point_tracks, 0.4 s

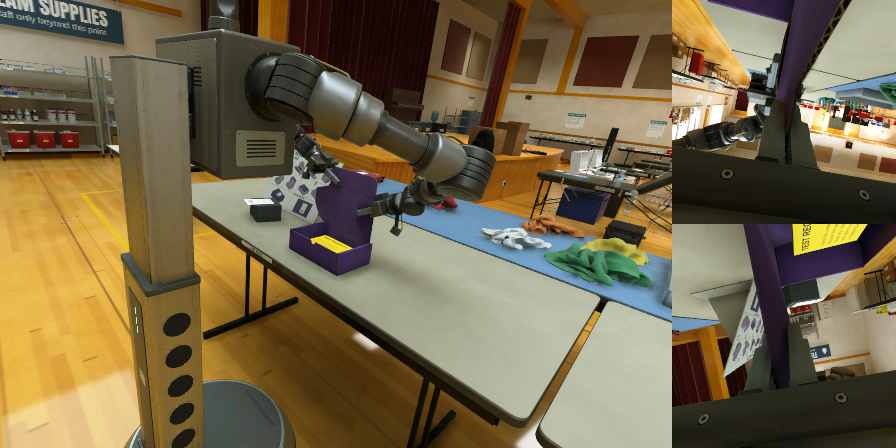R 91 -39 1176, -68 15 71, -69 17 -70, 10. L 6 -155 1241, 58 70 -42, 70 -17 69, 2. Base. Camera 1319, 11 -94 -33
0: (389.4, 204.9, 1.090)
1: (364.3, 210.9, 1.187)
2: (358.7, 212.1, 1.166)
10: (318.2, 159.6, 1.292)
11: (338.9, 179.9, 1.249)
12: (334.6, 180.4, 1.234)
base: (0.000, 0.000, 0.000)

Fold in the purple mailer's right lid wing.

0: (389.5, 204.8, 1.090)
1: (363.7, 211.0, 1.184)
2: (359.9, 211.8, 1.170)
10: (318.1, 160.0, 1.294)
11: (341.1, 180.2, 1.260)
12: (331.7, 181.2, 1.226)
